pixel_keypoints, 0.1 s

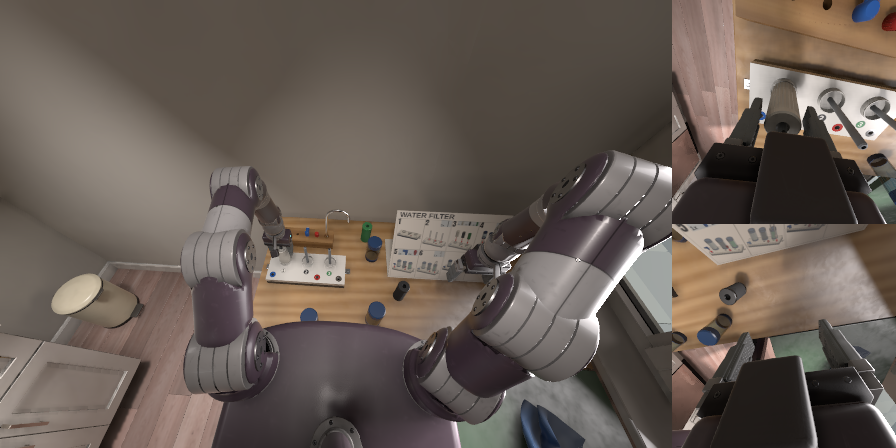R 390 157 694, 0 59 81, 100 5 -4, 94. L -213 106 936, 0 59 81, 100 6 -4, 60. Base. Camera 938, 0 -59 -81

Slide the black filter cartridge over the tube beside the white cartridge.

R650549503610576503649580502 L440512498456538498436537498 B500500500
